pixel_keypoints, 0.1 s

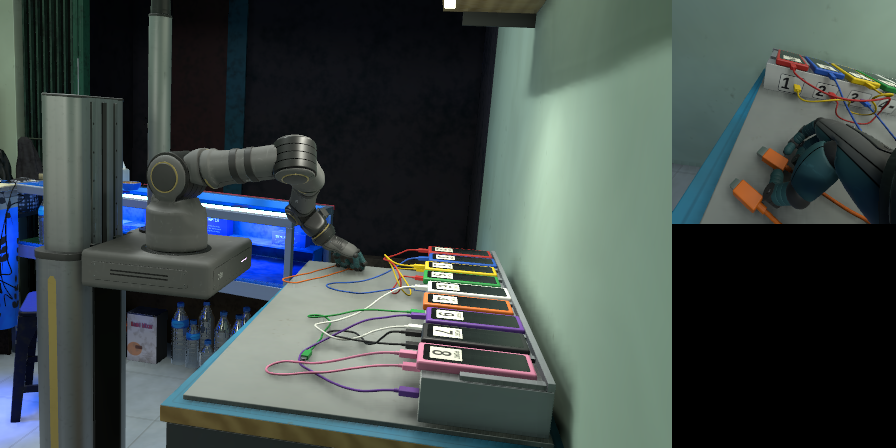R 42 122 1632, 18 79 58, 86 16 -49, 13, tips 14 21 90, 14 58 91, 6 36 62. Base. Camera 1250, 6 -98 -17

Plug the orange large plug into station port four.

R507515500510565499519569501t500500500i500499500m500500499 B500500500
